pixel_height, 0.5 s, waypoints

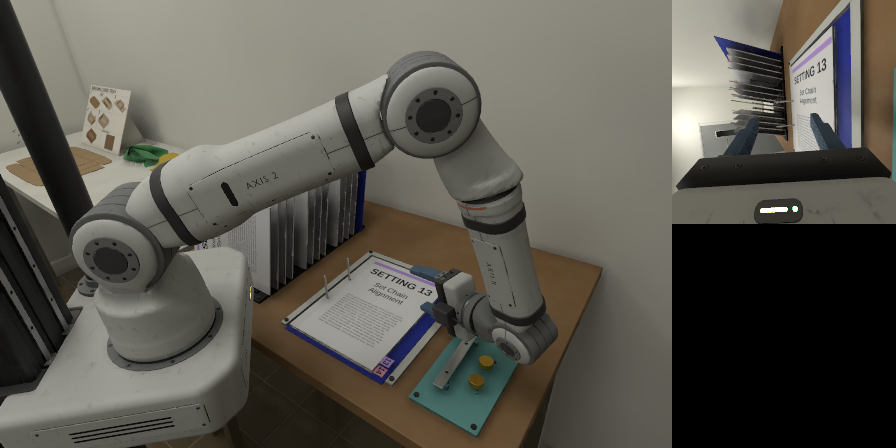R 124 519 643, -50 26 83, 23 96 -16, 73. Base. Camera 609, -4 49 87, 100 8 0

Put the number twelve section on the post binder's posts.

R357233177504450457442 B500500500
